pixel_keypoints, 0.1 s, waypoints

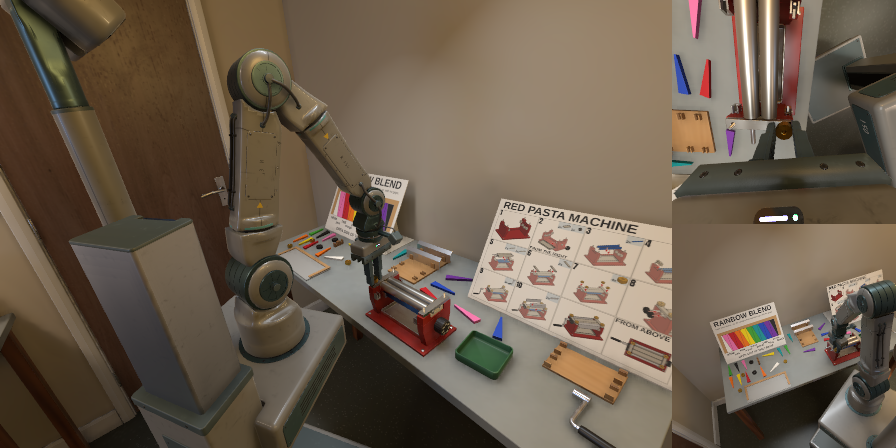R 104 146 834, 13 92 37, -72 34 -61, 23. Base. Camera 1371, -13 -92 -38

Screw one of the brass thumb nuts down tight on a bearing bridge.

R534519504541577489534579517 B499500500
